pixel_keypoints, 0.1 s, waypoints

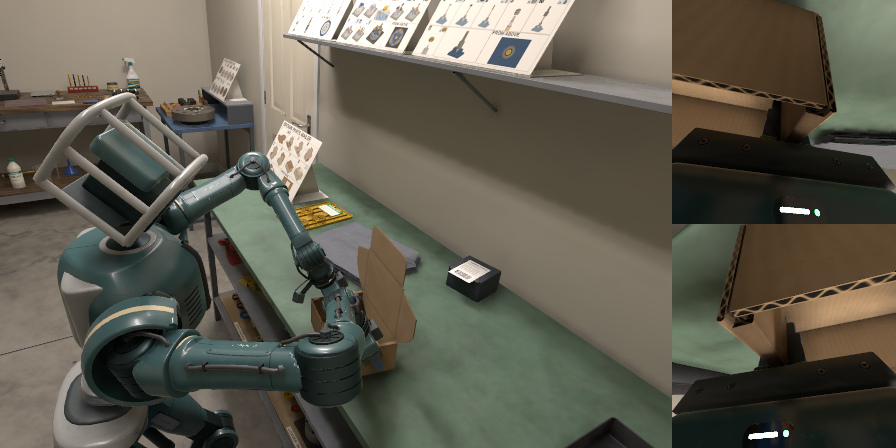R 95 323 996, 42 74 53, -32 -43 85, 9. L 23 236 1173, 41 75 53, -31 -43 85, 9. Base. Camera 781, 4 -89 -45

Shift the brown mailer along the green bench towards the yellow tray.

R521625552540674558537666549 L486561539502600536505606543 B500500500
